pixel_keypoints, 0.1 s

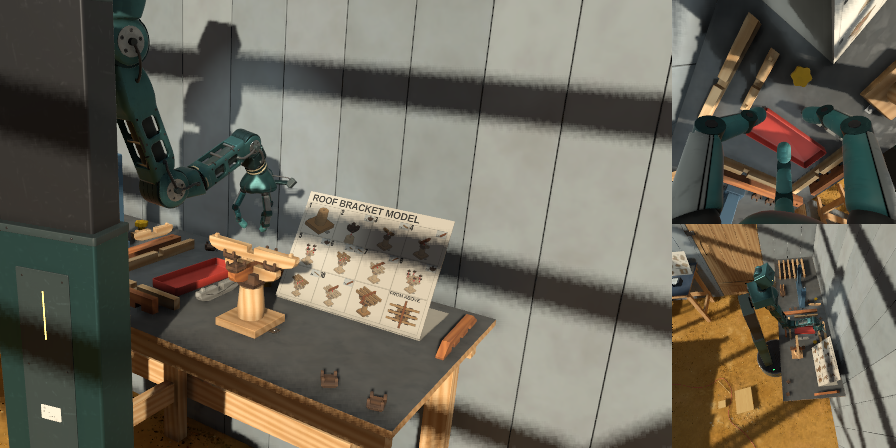R -219 -2 1785, -7 96 28, -43 22 -87, 50, tips 0 -33 153, 29 17 152, -29 17 152. Base. Camera 696, 7 -96 -29

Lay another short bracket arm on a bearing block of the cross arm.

R429450525434505526420516523i500500500m500499500
